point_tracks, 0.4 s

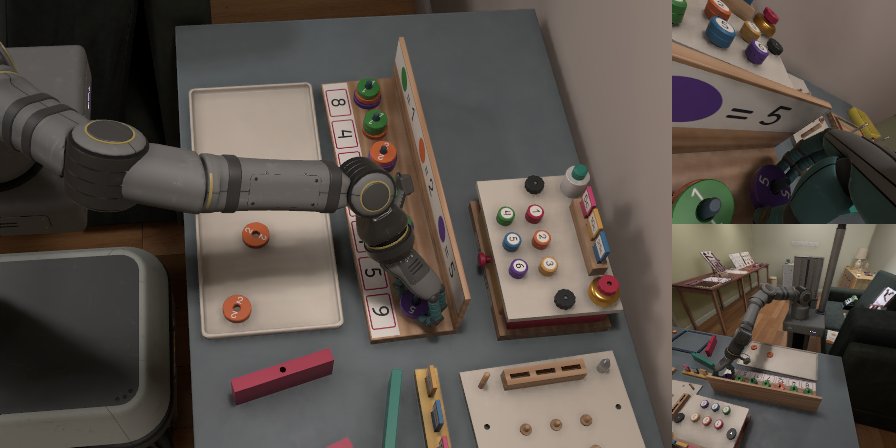R 109 107 1323, -6 51 86, 72 62 -31, 37, tips 13 15 105, 17 65 105, 3 63 105. Base. Camera 1226, 6 -51 -86
0: (426.6, 259.8, 1.220)
1: (398.8, 288.0, 1.332)
2: (429.6, 314.5, 1.314)
3: (0.013, 0.015, 0.105)
4: (0.017, 0.065, 0.105)
5: (0.003, 0.063, 0.105)
base: (0.000, 0.000, 0.000)

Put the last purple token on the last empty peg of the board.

0: (425.1, 264.8, 1.231)
1: (396.1, 291.0, 1.344)
2: (429.9, 320.1, 1.324)
3: (0.013, 0.011, 0.105)
4: (0.018, 0.069, 0.105)
5: (0.003, 0.066, 0.106)
